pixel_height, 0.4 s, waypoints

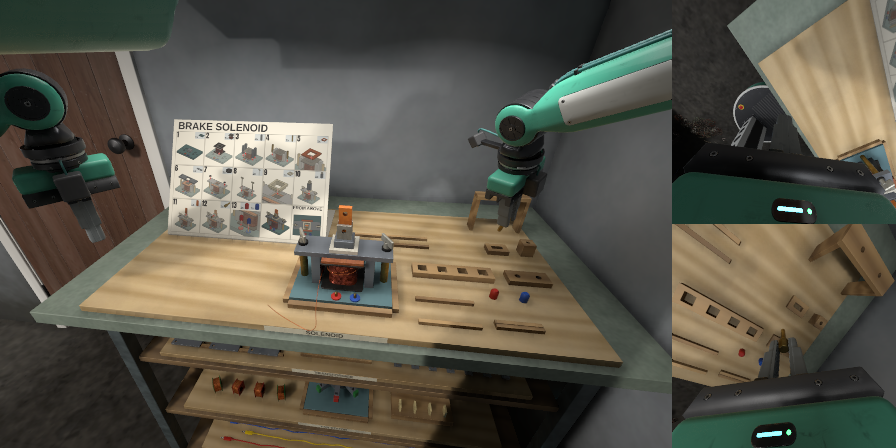R 346 301 541, 20 96 18, 75 -27 60, 14. L -400 270 432, 0 100 1, 75 -1 66, 0. Base. Camera 448, 0 50 86, 100 0 0

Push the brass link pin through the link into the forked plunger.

R465230150542521510486 L095232178500500500500 B500500500
